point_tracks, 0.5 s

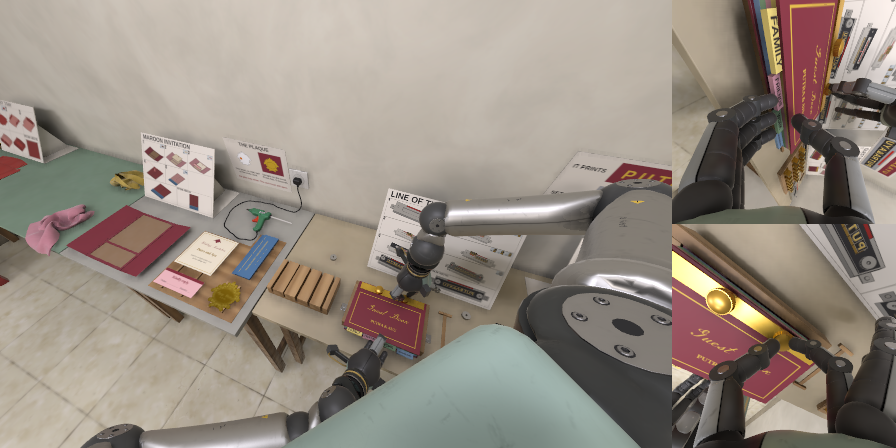R 212 218 720, 1 69 73, 93 -27 24, 9, tips 0 -14 142, 23 98 133, 0 13 144, -23 98 133. L 116 329 640, 49 -7 87, 36 -89 -27, 16, tips 0 18 144, 23 -16 147, 0 -16 147, -23 -16 146. Base. Head -26 46. Camera 757, 0 -69 -72
0: (414.0, 273.8, 0.633)
1: (400.6, 296.3, 0.716)
2: (408.8, 293.0, 0.723)
3: (0.000, -0.014, 0.142)
4: (0.023, 0.098, 0.133)
5: (0.000, 0.013, 0.144)
6: (-0.023, 0.098, 0.133)
10: (360.4, 372.0, 0.535)
11: (380.6, 339.5, 0.635)
12: (375.2, 349.6, 0.645)
13: (0.000, 0.018, 0.144)
14: (0.023, -0.016, 0.147)
15: (0.000, -0.016, 0.147)
16: (-0.023, -0.016, 0.146)
base: (0.000, 0.000, 0.000)
head: (-0.453, 0.807)

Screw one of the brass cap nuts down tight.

0: (413.7, 274.6, 0.633)
1: (401.5, 293.5, 0.724)
2: (407.4, 297.5, 0.715)
3: (0.000, -0.011, 0.142)
4: (0.023, 0.091, 0.139)
5: (0.000, 0.004, 0.142)
6: (-0.023, 0.089, 0.140)
10: (360.5, 371.6, 0.536)
11: (380.8, 339.1, 0.635)
12: (375.2, 349.3, 0.645)
13: (0.000, 0.019, 0.144)
14: (0.023, -0.011, 0.145)
15: (0.000, -0.017, 0.146)
head: (-0.452, 0.808)
